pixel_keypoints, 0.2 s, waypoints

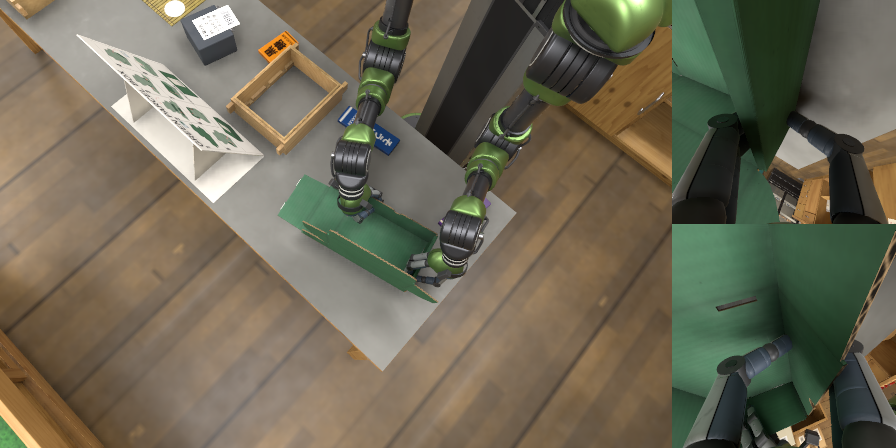R 94 -37 1213, 42 22 88, 51 -86 -3, 0, tips 0 1 140, 12 12 145, -12 16 147. L 198 133 1154, -54 35 76, 77 58 28, 4, tips 0 10 141, 12 -9 144, -12 -12 145. Base. Camera 1167, 5 -28 -96

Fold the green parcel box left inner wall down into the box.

R518461500533484500537474500t500518489i500476486m500479491 L601547502577577503573572508t500480490i500513494m500523488 B500500500
